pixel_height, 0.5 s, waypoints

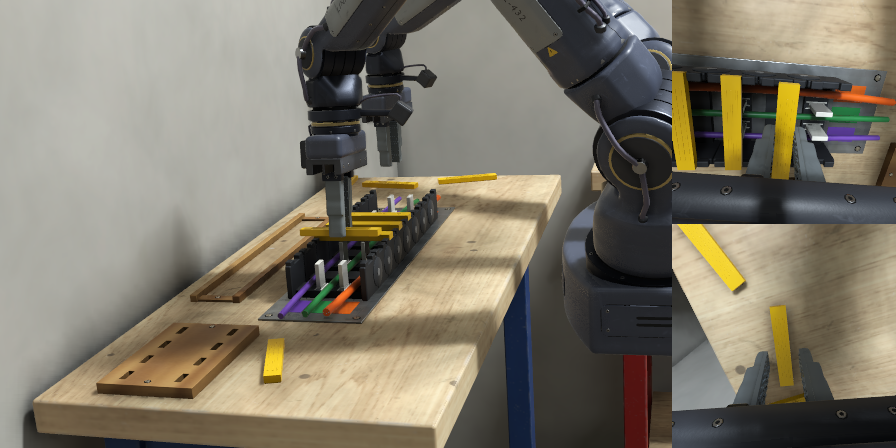R 69 365 1864, 0 100 0, -50 0 -87, 29. L -23 341 1311, -3 99 -10, -31 -11 -95, 17. Base. Camera 421, -2 25 97, 100 8 0

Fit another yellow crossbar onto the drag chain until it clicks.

R390157056 L340232070500500500483 B500500500
